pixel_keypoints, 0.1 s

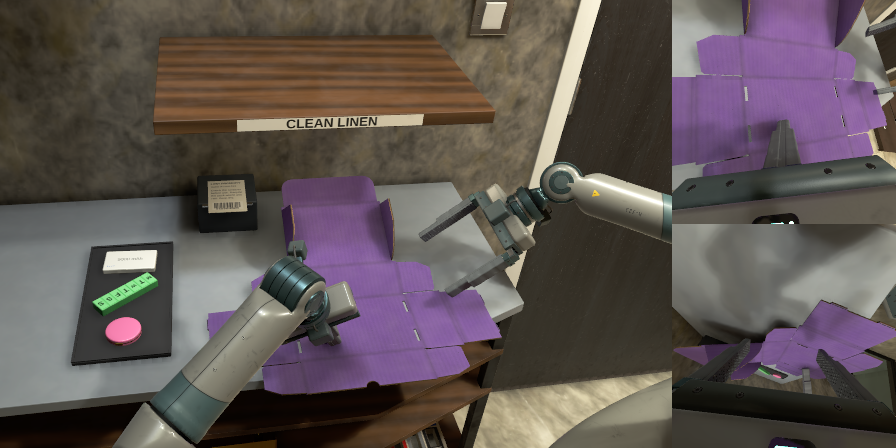R 194 70 1217, -78 55 30, 27 73 -62, 123. L -5 192 1108, 20 41 89, 93 -36 -5, 0. Base. Camera 827, 6 -81 -59

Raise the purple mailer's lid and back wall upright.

R634503541569520533596594522 L480640505502666504491672504 B500500500
